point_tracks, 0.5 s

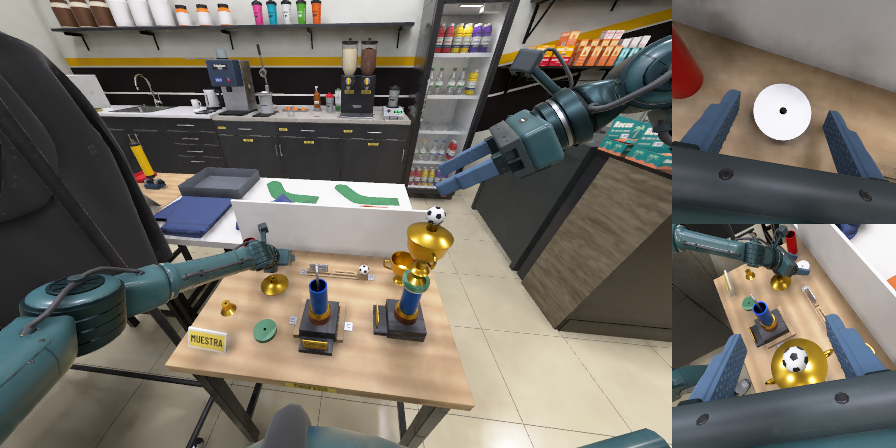R 177 -76 356, -70 35 62, 39 -53 75, 74. L -190 116 760, 2 18 98, 100 1 -2, 77. Base. Camera 560, 0 -82 -57
0: (542.4, 129.4, 0.282)
1: (445.6, 187.5, 0.321)
2: (446.8, 165.5, 0.392)
10: (268.0, 255.9, 0.642)
11: (293.3, 257.3, 0.759)
12: (264.8, 256.9, 0.761)
base: (0.000, 0.000, 0.000)

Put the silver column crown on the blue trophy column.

0: (542.1, 129.5, 0.282)
1: (445.3, 187.4, 0.321)
2: (446.6, 165.6, 0.392)
10: (268.9, 257.0, 0.652)
11: (293.8, 258.2, 0.769)
12: (265.6, 257.7, 0.771)
